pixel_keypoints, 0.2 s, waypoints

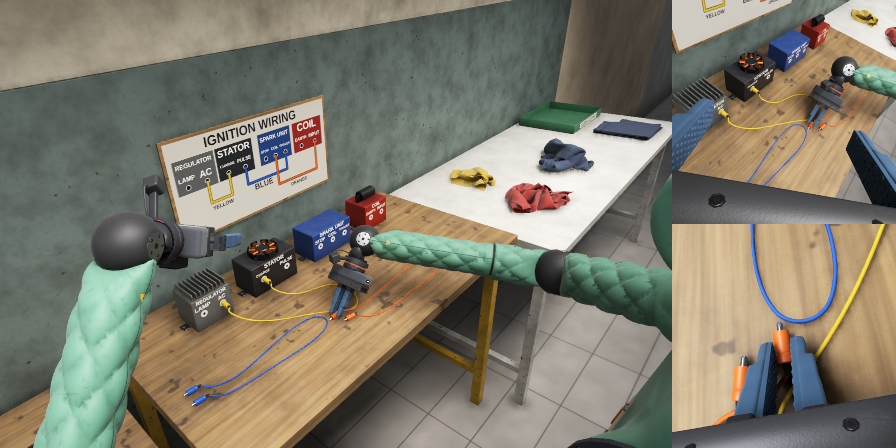R 3 239 1269, -38 92 -8, -77 -27 58, 13. L -234 22 817, 21 -2 98, 98 8 -20, 110. Camera 830, -6 -88 -47

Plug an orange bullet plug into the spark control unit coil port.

R516566498503628501497624495 L330523500402522500336512500
